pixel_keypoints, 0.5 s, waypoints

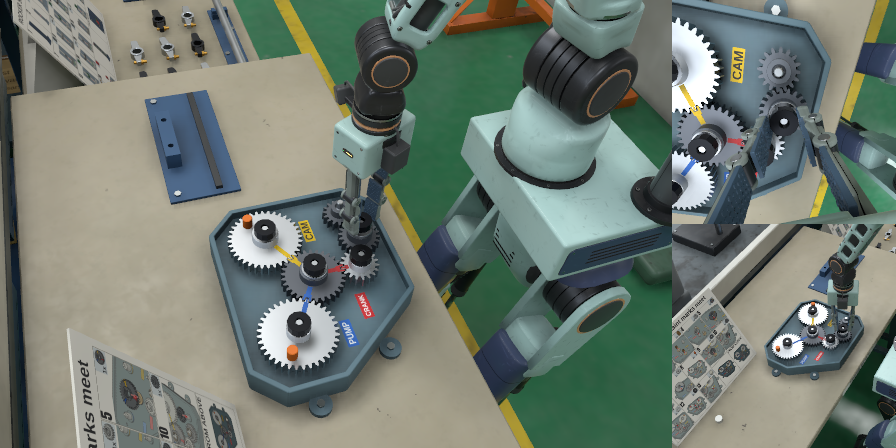R 39 -16 980, -7 65 76, 71 -50 49, 32. Base. Camera 828, 7 -65 -75

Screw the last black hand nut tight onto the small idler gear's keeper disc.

R534395500516493503534474496 B500500500
